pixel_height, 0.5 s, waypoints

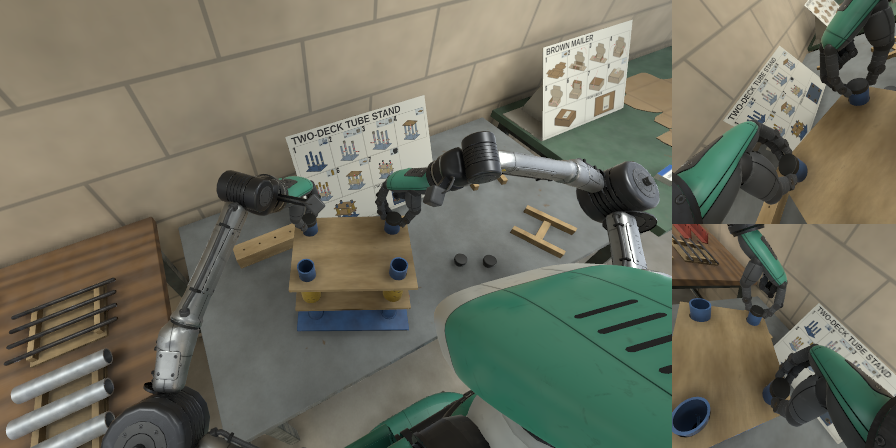R 102 525 424, -10 99 -8, -76 -2 65, 24, tips 15 27 124, 25 65 125, 6 66 125, -10 43 56, -22 42 51. L -81 526 425, 9 100 2, -33 5 -94, 24, tips 15 -26 124, 24 -65 125, 8 -64 125, -10 -43 56, -22 -42 51. Base. Camera 770, -3 79 61, 100 4 0

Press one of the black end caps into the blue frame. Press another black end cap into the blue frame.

R393214248499500498485t505540482i496478492m500480491r500500500l501499500 L307216248498501500485t505462483i497521492m498522490r500500500l500500500 B500500500
